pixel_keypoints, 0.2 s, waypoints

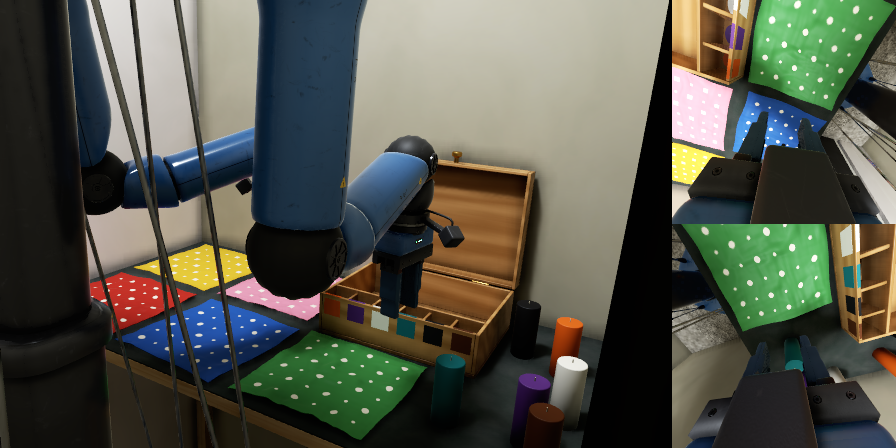R 99 124 886, -4 96 27, 63 -19 75, 44. L -80 68 1014, -5 96 27, -37 24 -90, 44. Base. Camera 527, 4 -96 -27

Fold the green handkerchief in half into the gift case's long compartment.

R562505507548624505566605509 L453470486441577487461561485 B500500500
